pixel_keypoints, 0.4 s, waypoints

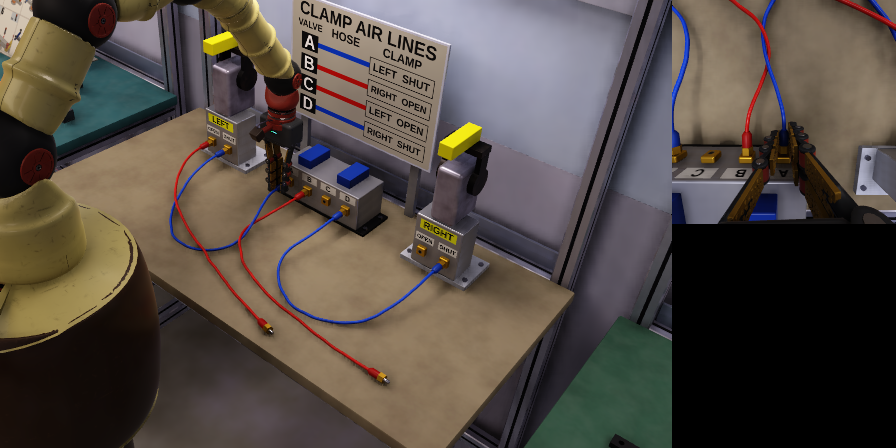R -135 -98 1729, -7 80 59, -80 -39 44, 14. Base. Camera 1901, 5 -79 -60

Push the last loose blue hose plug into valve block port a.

R448371504449437506443433502 B500500500
